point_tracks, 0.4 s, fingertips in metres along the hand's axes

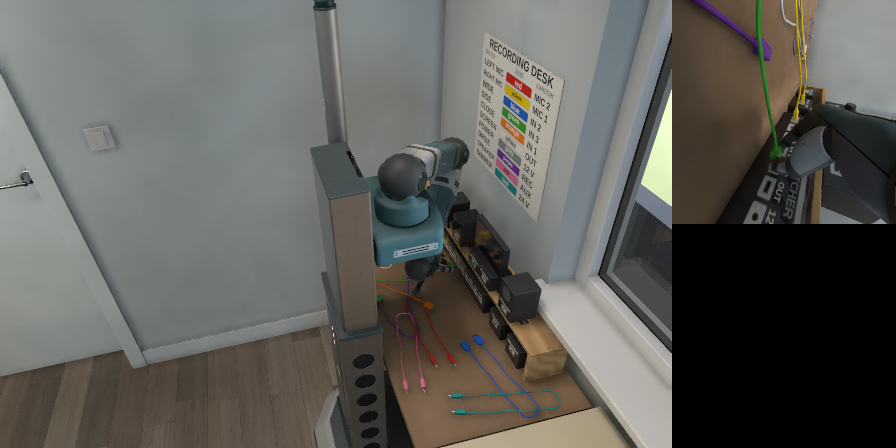R 381 142 1705, 82 30 48, -24 -58 78, 7, tips 14 31 125, 15 60 127, 7 45 62. Base. Camera 1219, -9 -79 -60
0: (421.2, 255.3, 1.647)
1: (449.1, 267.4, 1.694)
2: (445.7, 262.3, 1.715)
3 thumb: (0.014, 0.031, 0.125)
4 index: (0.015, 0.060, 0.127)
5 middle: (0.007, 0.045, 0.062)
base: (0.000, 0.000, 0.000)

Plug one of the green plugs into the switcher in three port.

0: (423.3, 254.2, 1.652)
1: (450.9, 265.6, 1.700)
2: (448.5, 261.8, 1.716)
3 thumb: (0.016, 0.043, 0.122)
4 index: (0.017, 0.047, 0.123)
